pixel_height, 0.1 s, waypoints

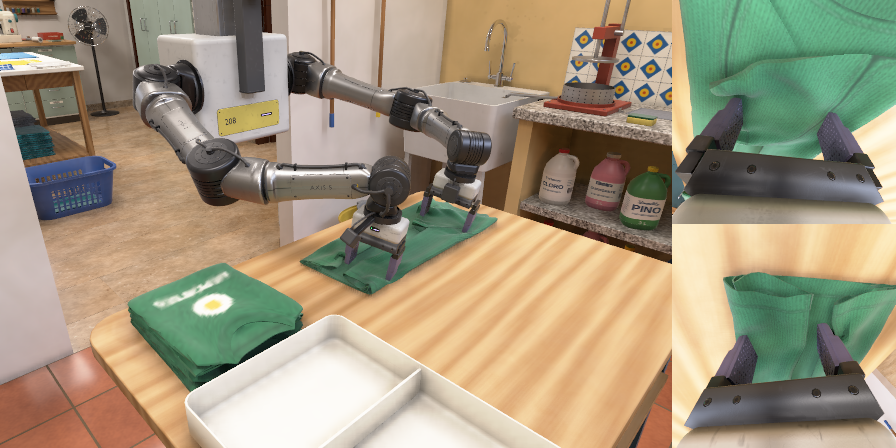R 75 459 824, -14 99 7, -89 -16 43, 75. L 262 456 1040, -16 98 9, 86 18 -48, 93. Base. Camera 482, 1 42 91, 100 -1 0

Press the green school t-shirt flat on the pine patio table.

R363262018500500500500 L439217019501501501501 B500500500
